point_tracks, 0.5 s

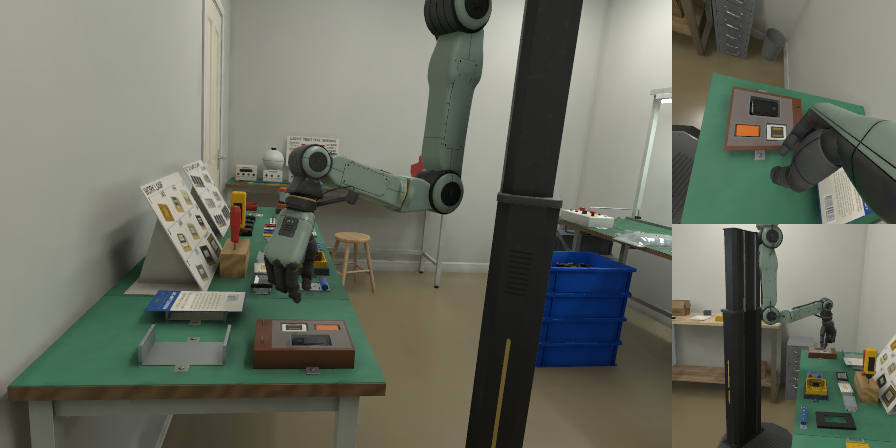R -73 136 941, 7 85 52, -43 49 -75, 10, tips 19 34 149, 21 74 151, 8 52 89, -14 48 80. Base. Camera 410, 6 -98 -19
0: (292.7, 240.4, 0.878)
1: (303.1, 284.5, 0.952)
2: (295.8, 293.4, 0.929)
3: (0.019, 0.034, 0.149)
4: (0.021, 0.074, 0.151)
5: (0.008, 0.052, 0.089)
6: (-0.014, 0.048, 0.080)
base: (0.000, 0.000, 0.000)

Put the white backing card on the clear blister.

0: (289.6, 244.2, 0.877)
1: (291.4, 281.6, 0.965)
2: (289.2, 290.3, 0.946)
3: (0.020, 0.039, 0.148)
4: (0.022, 0.069, 0.149)
5: (0.008, 0.053, 0.088)
6: (-0.014, 0.048, 0.078)
base: (0.000, 0.000, 0.001)
